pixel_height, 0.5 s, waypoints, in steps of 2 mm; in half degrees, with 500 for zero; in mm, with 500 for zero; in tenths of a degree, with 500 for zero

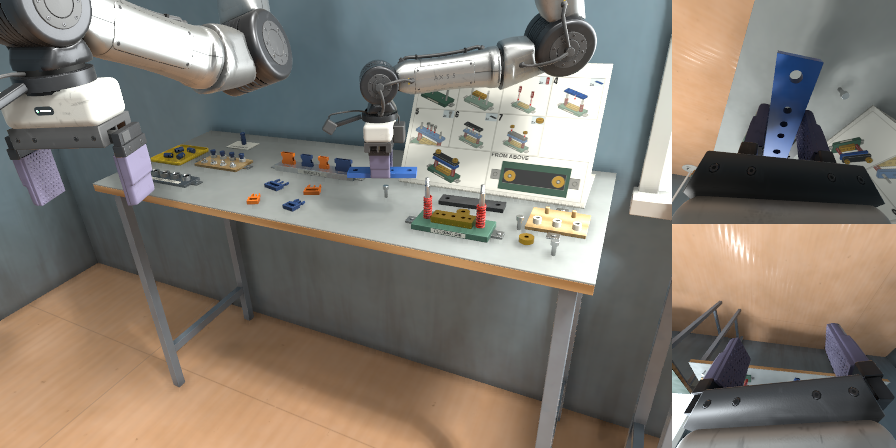R -265 185 470, 0 100 0, -99 0 16, 94. L 62 385 962, 0 100 0, 20 0 98, 36. Base. Camera 1304, -4 47 88, 100 8 0

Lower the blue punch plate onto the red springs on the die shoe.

L444160472500530499464 B500500500
